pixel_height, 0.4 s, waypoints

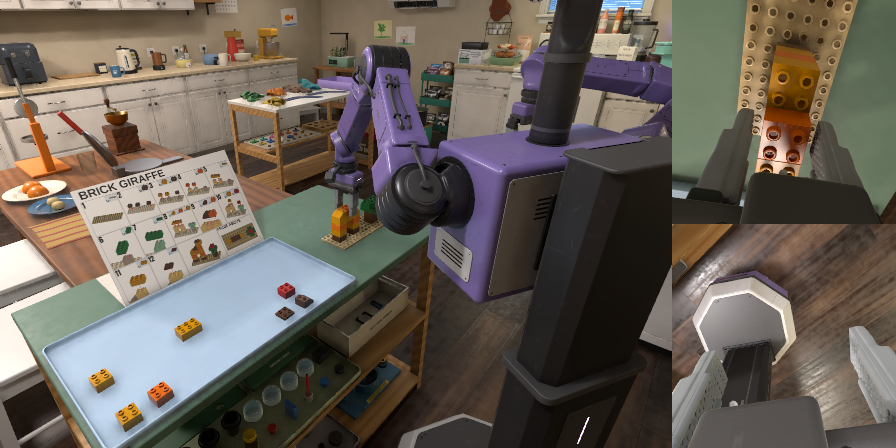R 501 327 1049, 0 100 0, 94 0 33, 94. L 22 520 1094, 0 100 0, 76 0 -65, 45. Base. Camera 618, -1 46 89, 100 2 0

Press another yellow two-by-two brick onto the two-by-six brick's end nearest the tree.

R523148291 L337200139500500500500 B500500500
